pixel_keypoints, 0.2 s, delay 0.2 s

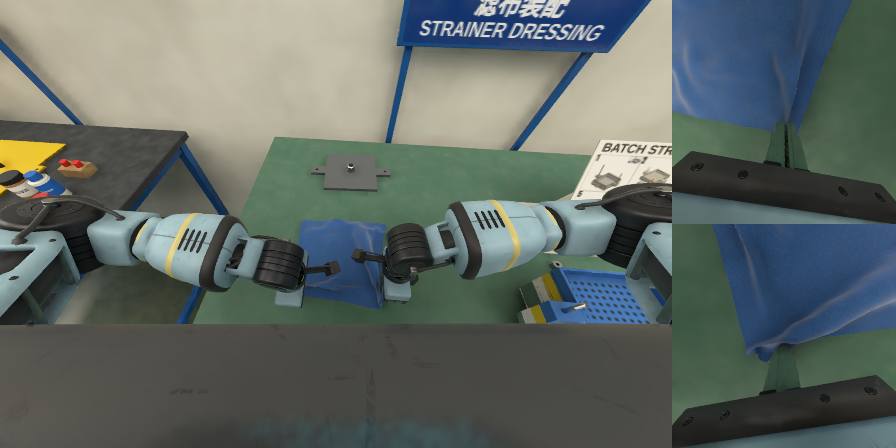R 128 164 564, 0 58 82, 9 -81 57, 0. L -87 151 555, 2 40 92, -8 91 -40, 2. Base. Head 0 54. Camera 568, 0 -58 -81

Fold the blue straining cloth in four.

R566572492555608489554593497 L454576500464598497465581503 E500500
